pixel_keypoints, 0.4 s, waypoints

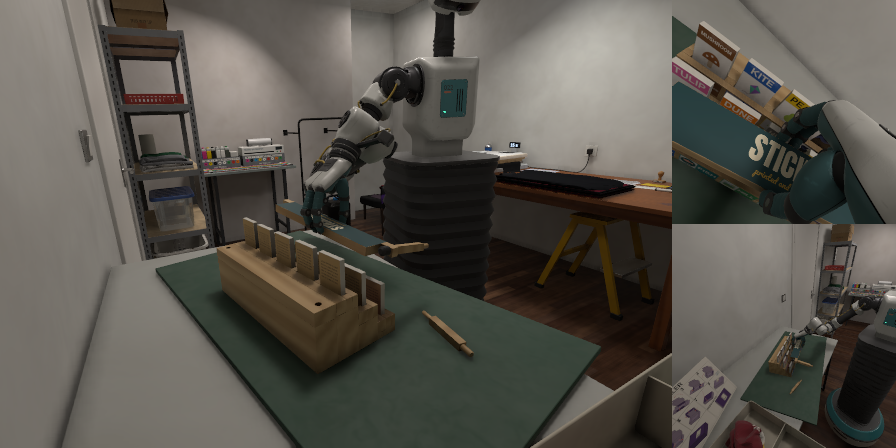R -12 -1 736, 5 97 23, -75 19 -63, 49, tips 16 15 124, 24 80 126, 6 80 125, -10 43 56, -22 41 51. Base. Camera 387, -4 -96 -29

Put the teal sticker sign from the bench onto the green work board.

R515463625529535599511543626t501524495i499487498m500489498r500500500l501499500 B500500500
